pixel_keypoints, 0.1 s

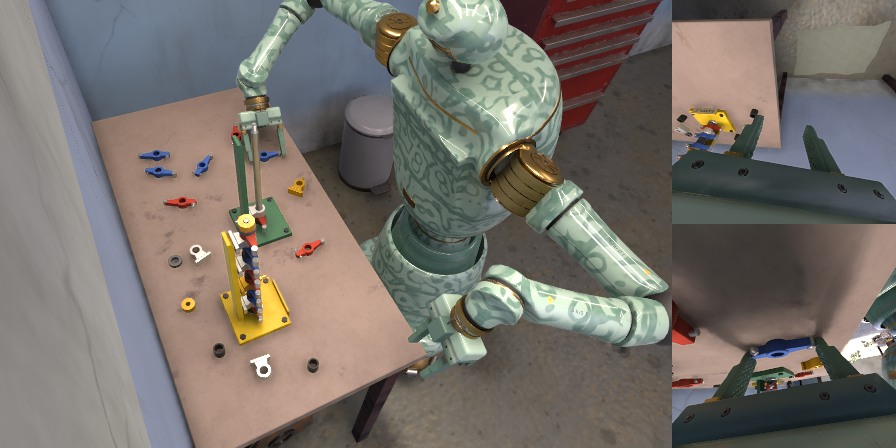R -192 -193 1384, 16 96 22, 94 -22 28, 81. L 154 234 897, -48 61 63, 24 79 -57, 56. Base. Camera 1018, 8 -60 -80

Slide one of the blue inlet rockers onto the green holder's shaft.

R422325496414395497446387495 L627645500 B500500500
